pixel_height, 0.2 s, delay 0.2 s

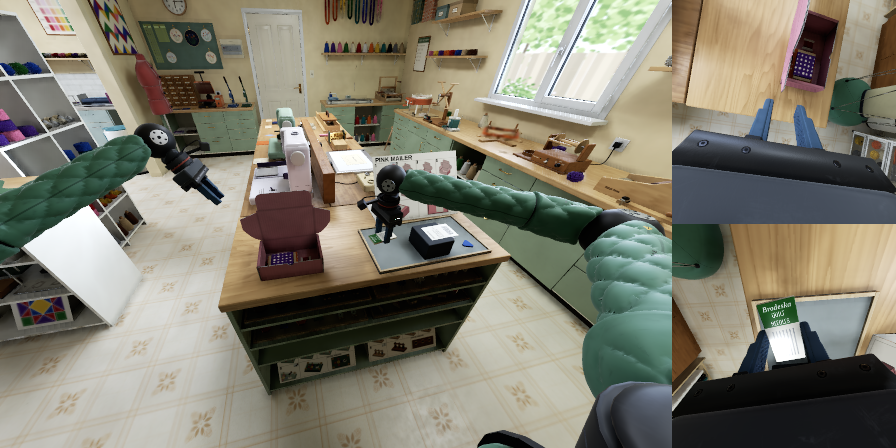R 163 496 602, 0 100 0, -38 0 92, 44. L -375 359 622, 49 87 7, 19 -3 -98, 30. Base. Head -14 36. Camera 620, 0 60 80, 100 0 0

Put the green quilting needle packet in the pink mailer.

R379234126501500500495 L217197262 B500500500 E500499
